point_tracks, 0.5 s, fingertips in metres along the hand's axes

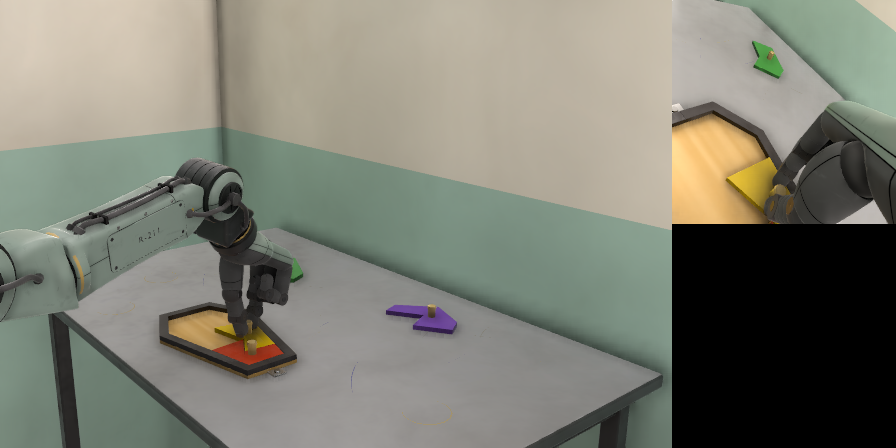R -128 142 1159, -6 95 31, 50 -24 83, 4, tips 19 38 149, 22 67 150, 8 54 76, -14 52 67. Camera 483, 0 -96 -27
0: (250.5, 242.8, 1.122)
1: (243.7, 321.9, 1.150)
2: (253.2, 316.4, 1.169)
3 thumb: (0.019, 0.038, 0.149)
4 index: (0.022, 0.067, 0.150)
5 middle: (0.008, 0.054, 0.076)
6 ring: (-0.014, 0.052, 0.067)

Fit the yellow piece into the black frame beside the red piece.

0: (256.7, 231.7, 1.121)
1: (246.1, 313.0, 1.142)
2: (262.7, 304.1, 1.175)
3 thumb: (0.019, 0.028, 0.149)
4 index: (0.020, 0.083, 0.149)
5 middle: (0.008, 0.053, 0.085)
6 ring: (-0.014, 0.050, 0.073)
